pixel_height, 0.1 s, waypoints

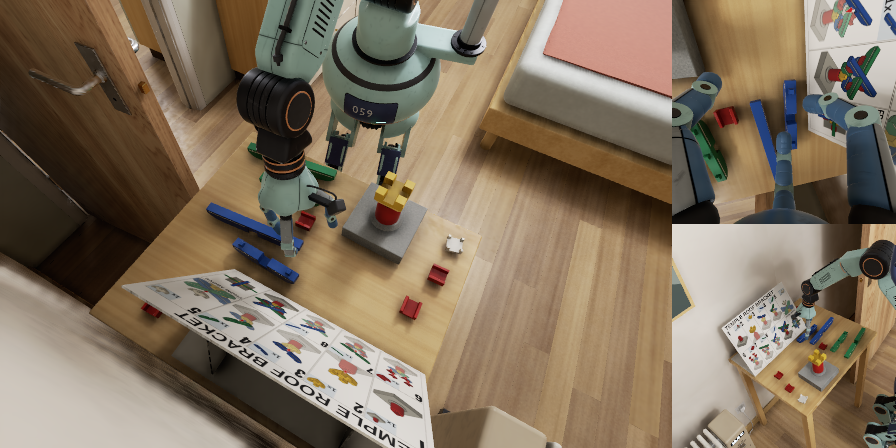R -45 570 302, 6 97 -24, -90 -5 -44, 73, tips 0 -73 147, 26 15 146, -27 15 146. Camera 709, 4 87 50, 100 -5 0

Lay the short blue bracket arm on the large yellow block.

R277254102527453522501t500499500i501500500m500500500
